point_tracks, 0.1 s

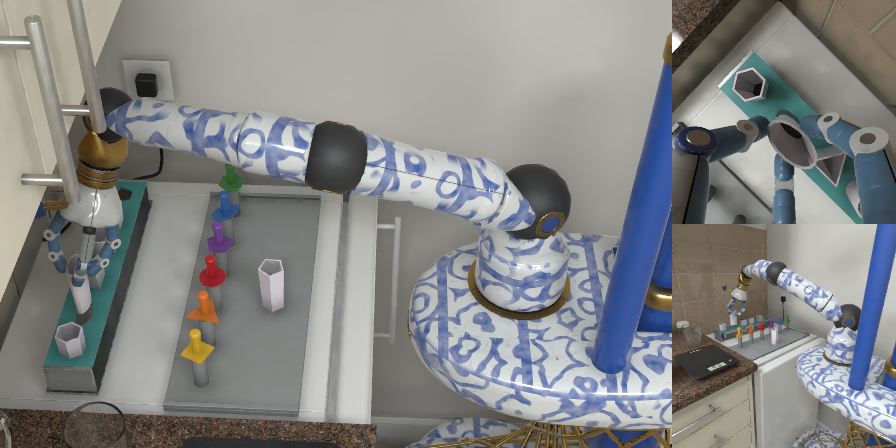R -381 67 1537, -27 87 41, -23 -47 85, 29, tips 0 -22 147, 20 12 147, -20 12 147. Base. Camera 2091, 0 -74 -68
0: (91.7, 197.2, 1.488)
1: (77.5, 277.2, 1.516)
2: (77.0, 260.2, 1.558)
3: (0.000, -0.022, 0.147)
4: (0.020, 0.012, 0.147)
5: (-0.020, 0.012, 0.147)
base: (0.000, 0.000, 0.000)

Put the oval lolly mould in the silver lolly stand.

0: (90.3, 206.0, 1.495)
1: (76.4, 283.1, 1.529)
2: (76.1, 271.4, 1.558)
3: (0.000, -0.018, 0.145)
4: (0.015, 0.008, 0.144)
5: (-0.017, 0.011, 0.145)
